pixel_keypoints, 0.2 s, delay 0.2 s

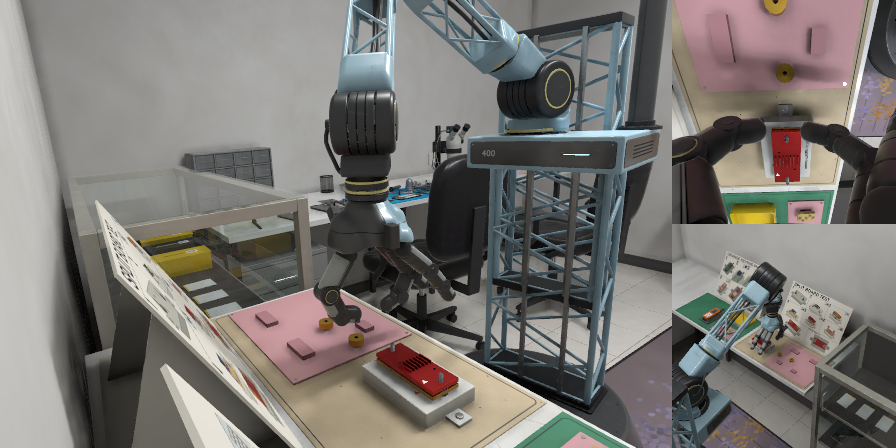R 53 134 622, 5 96 27, 88 -17 45, 35, tips 0 -31 158, 30 122 159, 0 27 159, -30 123 158. Camera 357, -6 -97 -24

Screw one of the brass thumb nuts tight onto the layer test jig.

R493505628481613623513602614t500499500i500502498m500501500r500502499
